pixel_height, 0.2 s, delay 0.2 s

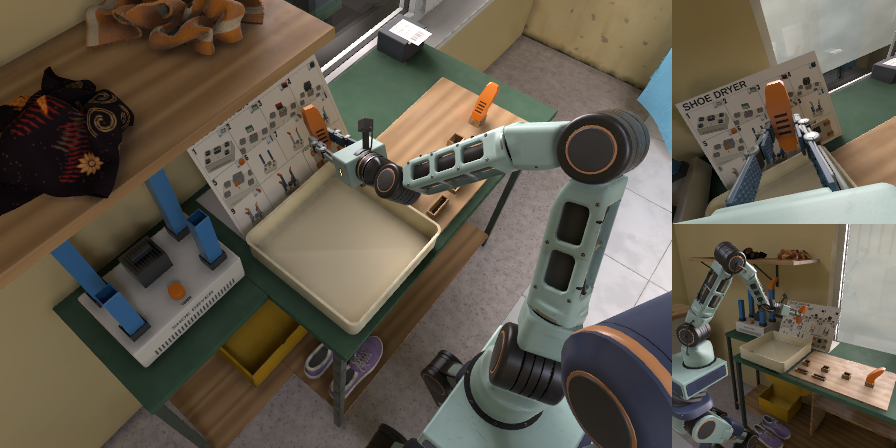R -26 851 775, -50 41 76, 83 0 55, 32. Base. Camera 1095, 0 84 54, 100 0 0

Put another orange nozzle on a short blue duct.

R289148275499464499490 B500500500
